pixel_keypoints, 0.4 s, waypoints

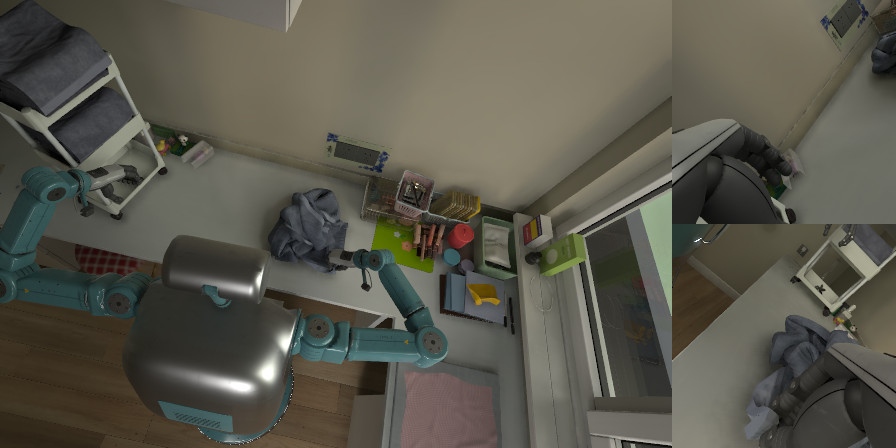R -12 152 1192, -27 40 88, -88 -47 -6, 1, tips 15 33 125, 22 49 125, 7 48 126. L -620 -102 991, -6 33 94, -53 79 -31, 54, tips 15 -12 124, 21 -81 125, 4 -82 125. Camera 1928, 15 -46 -88

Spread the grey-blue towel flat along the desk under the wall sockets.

R512523445501541450498538451t504532487i495479489m498489494 L269419500283464499302432501t500500500i500500500m501500500
